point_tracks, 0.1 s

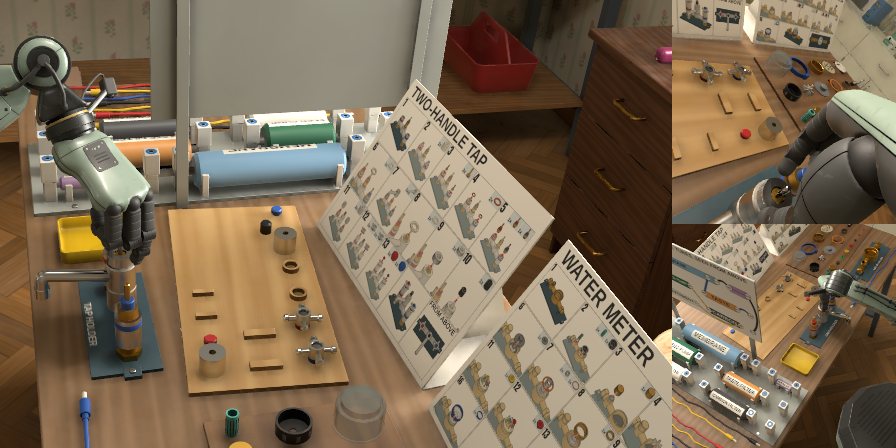R -294 28 1347, -8 83 55, 77 41 -50, 21, tips 20 28 149, 20 84 150, 8 53 89, -13 48 80. Base. Camera 929, 9 -83 -55
0: (117.9, 168.7, 1.281)
1: (111.8, 237.6, 1.357)
2: (131.2, 249.9, 1.337)
3: (0.020, 0.028, 0.149)
4: (0.020, 0.084, 0.150)
5: (0.008, 0.053, 0.089)
6: (-0.013, 0.048, 0.080)
base: (0.000, 0.000, 0.000)

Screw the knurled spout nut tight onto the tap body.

0: (118.0, 168.7, 1.281)
1: (111.8, 237.6, 1.357)
2: (131.4, 249.8, 1.337)
3: (0.020, 0.029, 0.149)
5: (0.007, 0.053, 0.089)
6: (-0.013, 0.048, 0.079)
